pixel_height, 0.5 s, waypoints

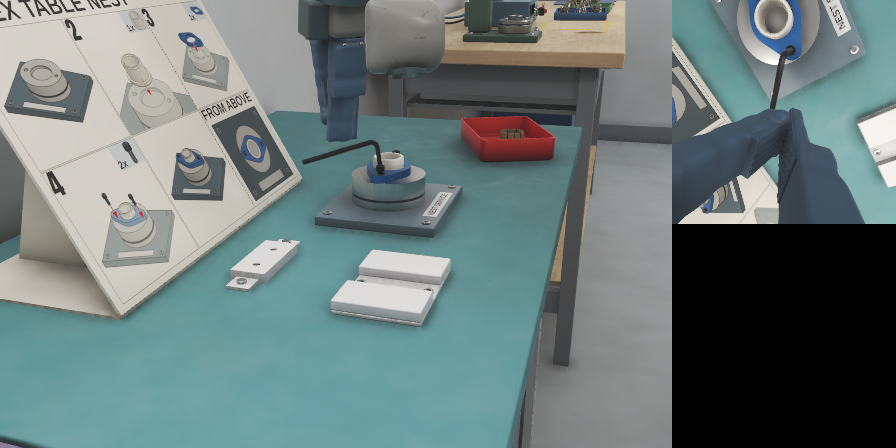R 0 178 774, -7 99 14, 39 15 -91, 0. Camera 297, -1 35 94, 100 2 0

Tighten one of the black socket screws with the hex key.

R340129116499501498500
